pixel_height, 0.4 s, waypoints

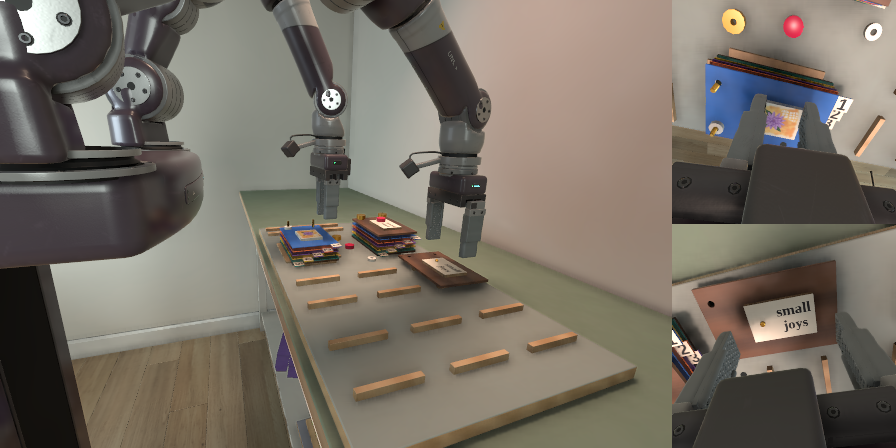R 211 174 541, 1 100 0, 29 0 -96, 90. L -16 151 662, -1 100 1, 39 1 -92, 32. Base. Camera 261, 1 26 97, 100 -3 0

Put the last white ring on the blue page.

R448240087 L368224094500493499500 B500500500
